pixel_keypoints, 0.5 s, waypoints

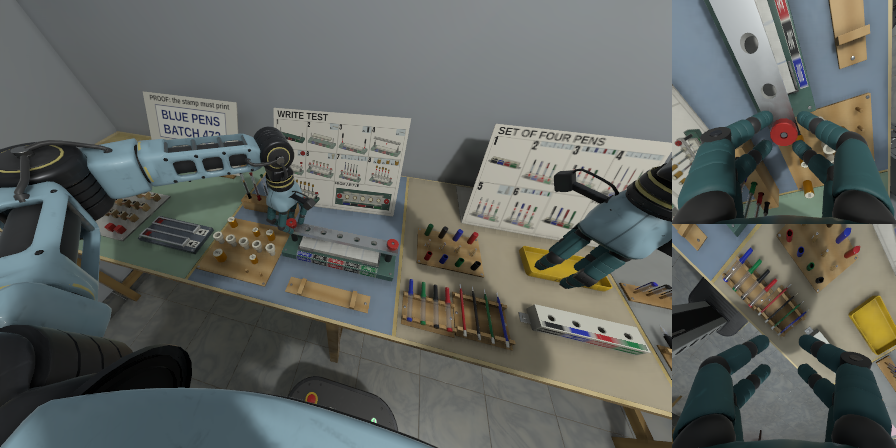R 356 63 350, 0 64 77, 82 -44 36, 30, tips 19 -23 131, 19 23 131, -19 24 131, -19 -23 131. L -124 -6 610, 0 64 77, -57 63 -53, 24, tips 18 21 131, 19 -19 131, -19 -21 131, -19 18 131. Base. Head 15 50. Camera 568, 0 -64 -77

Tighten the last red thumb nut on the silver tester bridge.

R806481501717572498733546503t500499501i500501500m500500500r500500500 L446446501458501504450489497t500497500i500501500m500503501r500500499 B500500500 E500500
